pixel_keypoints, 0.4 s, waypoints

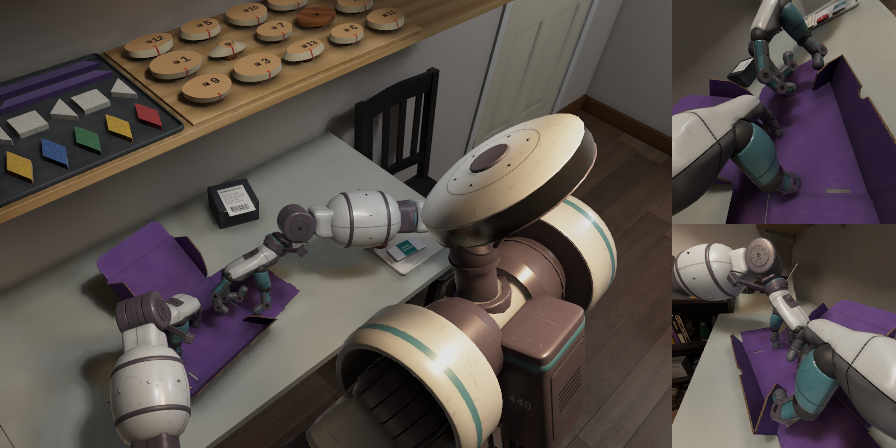R -229 211 1511, -13 97 22, -95 -6 -30, 35, tips 23 20 140, 23 97 141, 9 55 93. L -356 271 1507, -8 71 70, -27 66 -70, 51, tips 22 -9 153, 21 -107 155, 9 -54 93. Base. Camera 2087, 7 -72 -69

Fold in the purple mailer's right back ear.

R410520527419590526400587539t500501500i500500500m500500500 L347630508345690511356662504t498497500i502509500m500500500 B500500500
